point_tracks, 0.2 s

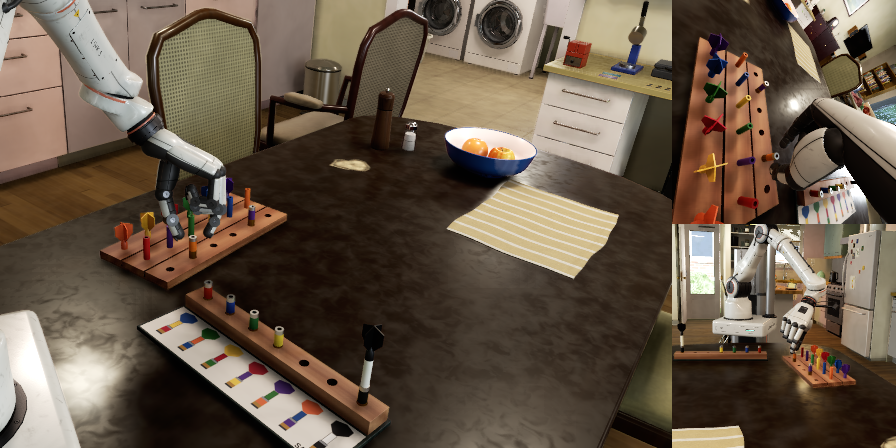R -263 9 1221, -2 97 23, 93 -7 37, 18, tips 21 38 177, 22 93 178, 9 61 105, -14 57 94, -31 55 84. Camera 659, 11 -89 -45
0: (191.3, 163.4, 1.193)
1: (183.0, 228.4, 1.214)
2: (203.6, 226.9, 1.228)
3: (0.021, 0.038, 0.177)
4: (0.022, 0.093, 0.178)
5: (0.009, 0.061, 0.105)
6: (-0.014, 0.057, 0.094)
7: (-0.031, 0.055, 0.084)

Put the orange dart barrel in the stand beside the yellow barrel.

0: (191.3, 171.1, 1.199)
1: (184.5, 235.5, 1.221)
2: (202.0, 234.2, 1.233)
3: (0.021, 0.042, 0.177)
4: (0.022, 0.088, 0.178)
5: (0.009, 0.062, 0.105)
7: (-0.030, 0.055, 0.084)
